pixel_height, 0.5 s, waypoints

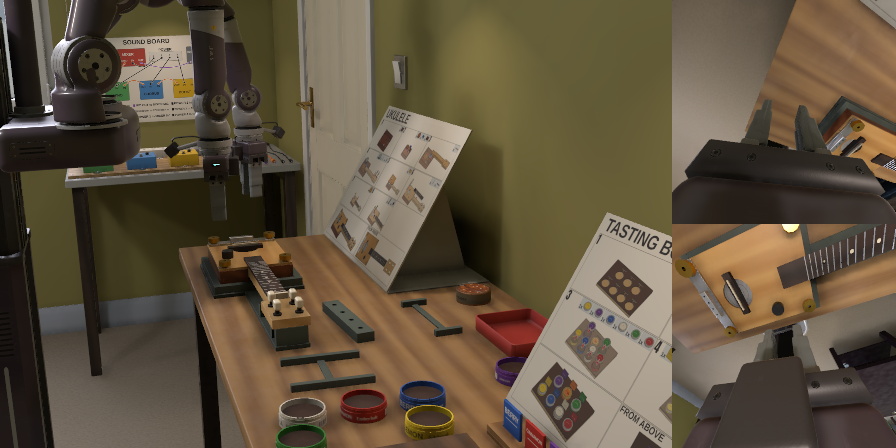R -251 392 1709, 0 100 0, 12 0 -99, 26. L -215 412 2022, 0 100 0, 51 0 -86, 34. Base. Camera 549, -1 24 97, 100 3 0

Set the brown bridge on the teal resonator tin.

done
